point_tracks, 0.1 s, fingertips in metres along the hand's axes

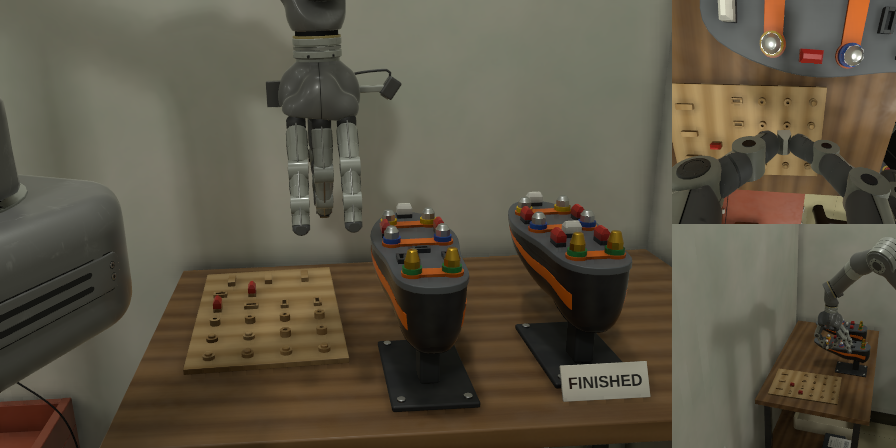R -16 -35 873, 3 95 31, 6 31 -95, 8, tips 0 -16 176, 30 106 170, 0 15 178, -30 105 171. Base. Camera 427, -3 -95 -30
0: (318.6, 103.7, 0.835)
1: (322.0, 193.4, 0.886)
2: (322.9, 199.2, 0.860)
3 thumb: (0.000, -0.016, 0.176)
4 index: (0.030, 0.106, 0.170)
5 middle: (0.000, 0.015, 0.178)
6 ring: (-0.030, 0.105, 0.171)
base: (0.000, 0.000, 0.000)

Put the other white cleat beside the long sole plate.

0: (357.6, 90.1, 0.795)
1: (358.8, 185.3, 0.844)
2: (360.2, 189.7, 0.825)
3 thumb: (0.000, -0.012, 0.175)
4 index: (0.030, 0.105, 0.171)
5 middle: (0.000, 0.008, 0.175)
